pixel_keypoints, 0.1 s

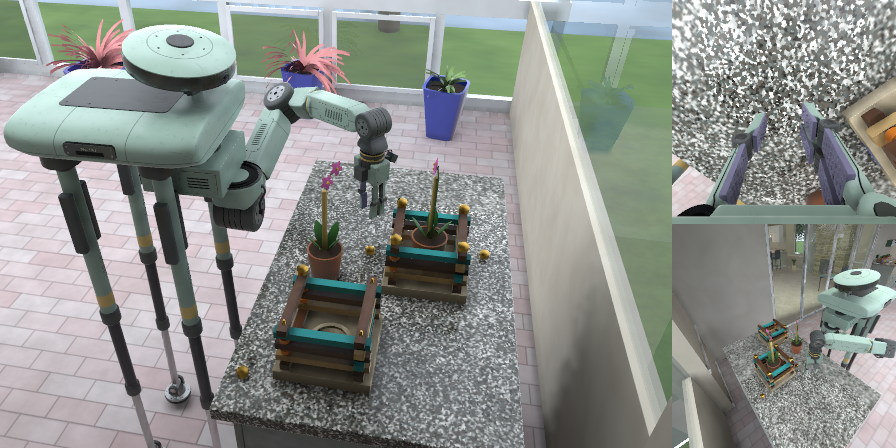R 91 -48 1587, 0 81 59, 64 46 -62, 41. Base. Camera 967, 0 -81 -59

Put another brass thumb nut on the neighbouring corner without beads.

R532428477523479477539493478 B500500500
